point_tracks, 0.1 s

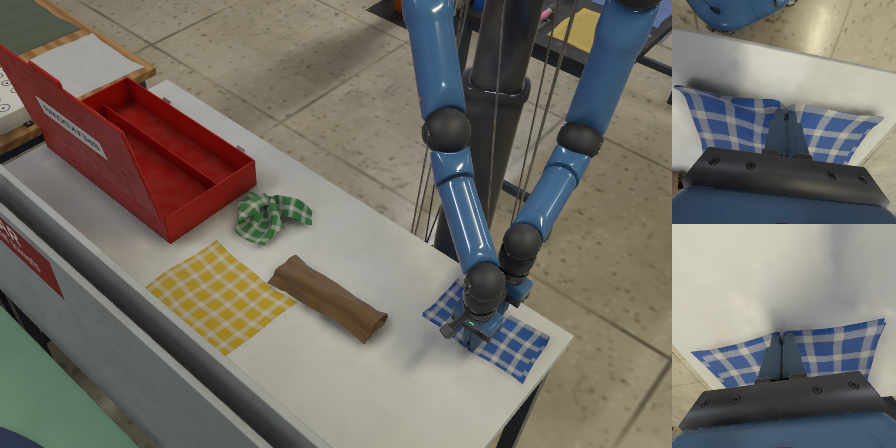R 298 257 1551, 3 65 76, -74 -49 45, 6. L 363 202 1606, -9 74 67, 74 50 -45, 4. Base. Camera 1305, 3 -69 -72
0: (477.6, 310.3, 1.460)
1: (476.1, 344.0, 1.545)
2: (466.1, 337.3, 1.557)
10: (508.7, 275.5, 1.526)
11: (499.9, 314.9, 1.601)
12: (490.8, 309.0, 1.612)
base: (0.000, 0.000, 0.000)

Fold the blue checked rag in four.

0: (477.4, 309.7, 1.460)
1: (476.4, 343.6, 1.545)
2: (465.8, 336.4, 1.557)
10: (508.8, 274.8, 1.526)
11: (500.5, 314.7, 1.600)
12: (490.4, 308.1, 1.612)
